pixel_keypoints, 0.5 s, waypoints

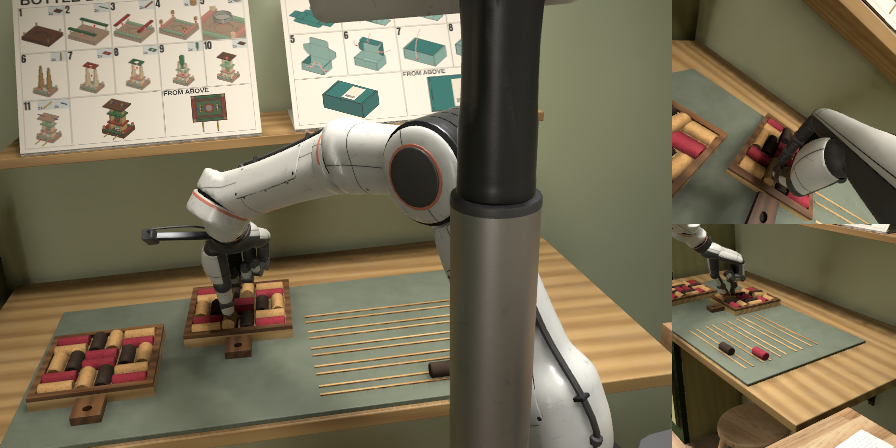R -187 140 1214, 3 89 45, -11 -44 89, 0, tips 24 56 176, 23 82 178, 9 62 106, -14 57 94, -30 55 85. Base. Camera 629, -6 -93 -36

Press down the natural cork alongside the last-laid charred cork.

R381526495389623493389613494t497504501i501491500m500500500r500501499l500500499 B500499500
